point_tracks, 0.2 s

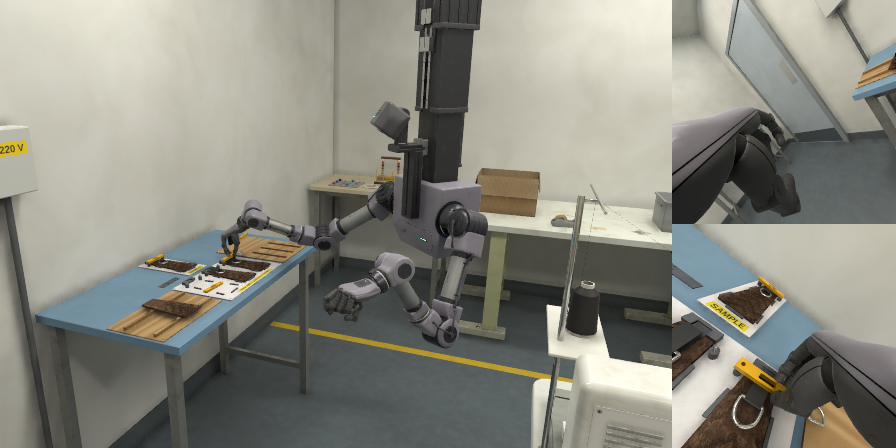R -450 124 2199, -1 97 26, -94 -10 32, 11, tips 15 32 125, 21 58 126, 5 58 125, -12 43 56, -28 40 51. L 4 260 1407, -43 90 4, 78 35 52, 23, tips 15 -20 108, 23 -72 109, 5 -44 74, -11 -40 66, -27 -37 60. Base. Camera 773, 1 -96 -28
0: (229.0, 225.0, 2.169)
1: (233.2, 252.4, 2.194)
2: (227.0, 251.6, 2.204)
3: (0.015, 0.032, 0.125)
4: (0.021, 0.058, 0.126)
5: (0.005, 0.058, 0.125)
6: (-0.012, 0.043, 0.056)
7: (-0.028, 0.040, 0.051)
10: (355.3, 278.6, 1.402)
11: (342.5, 319.8, 1.418)
12: (330.3, 315.9, 1.396)
13: (0.015, -0.020, 0.108)
14: (0.023, -0.072, 0.109)
15: (0.005, -0.044, 0.074)
16: (-0.011, -0.040, 0.066)
17: (-0.027, -0.037, 0.060)
base: (0.000, 0.000, 0.000)

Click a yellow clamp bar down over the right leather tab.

0: (228.9, 225.1, 2.170)
1: (232.1, 252.4, 2.198)
2: (228.0, 251.8, 2.204)
3: (0.018, 0.054, 0.118)
4: (0.020, 0.045, 0.121)
5: (0.005, 0.049, 0.120)
7: (-0.027, 0.039, 0.052)
10: (355.3, 278.5, 1.402)
11: (342.6, 319.8, 1.418)
12: (330.3, 315.9, 1.396)
16: (-0.012, -0.040, 0.066)
